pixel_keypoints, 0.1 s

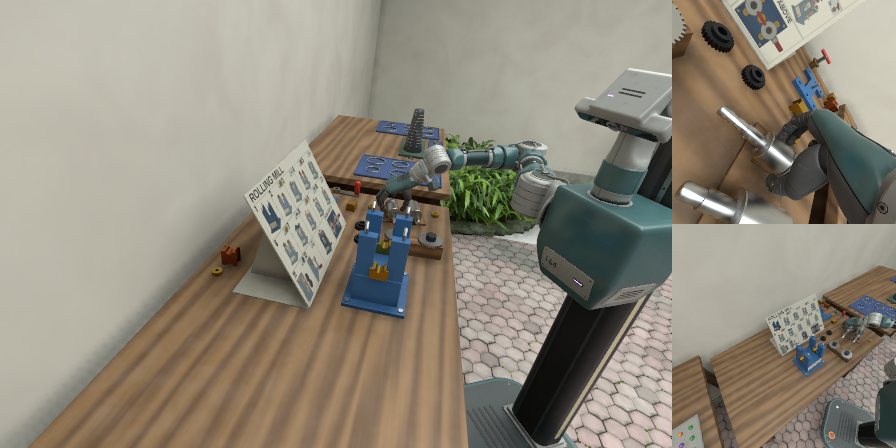R 195 -58 1283, -7 72 69, -100 -10 0, 52, tips 15 14 124, 24 80 125, 7 80 125, -10 40 66, -21 39 60. Base. Camera 1362, 8 -87 -49

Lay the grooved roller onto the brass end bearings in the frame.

R562434502t500500500i500500500m500500500r500500500l500500500 B500500500
